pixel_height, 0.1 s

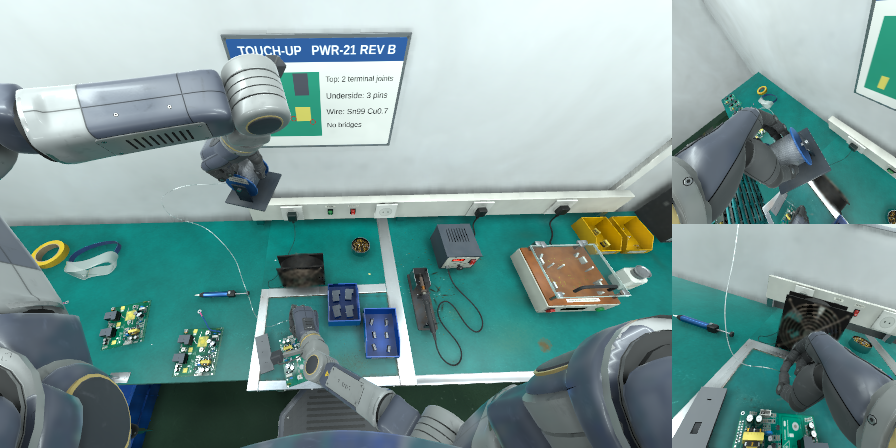R -142 854 235, -45 86 23, -1 -26 97, 0, tips 17 41 108, 19 51 109, 7 45 64, -10 42 58, -21 41 52. L -178 363 389, 9 97 23, 96 -3 -27, 41, tips 14 -17 124, 23 -74 126, 6 -74 125, -10 -43 56, -22 -42 51. Base. Head -2 54. Camera 915, 0 81 58, 100 0 0

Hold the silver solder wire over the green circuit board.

R291319062498500499500t501506497i501494496m500499500r499500499l501499501 L240170544501497500485t506458485i498523494m499522491r500500500l501501501 B500500500
